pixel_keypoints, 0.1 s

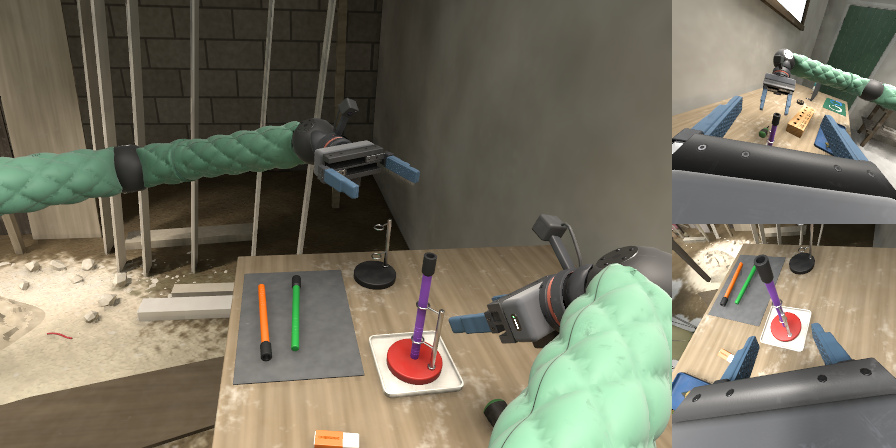R 194 119 590, -42 26 87, 84 -24 48, 74. L 74 -66 690, 54 43 -72, -84 24 -49, 110. Camera 560, 3 -88 -48

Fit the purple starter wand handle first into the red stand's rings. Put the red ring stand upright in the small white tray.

R741598450621643441689593475 L504399500512448500577425500
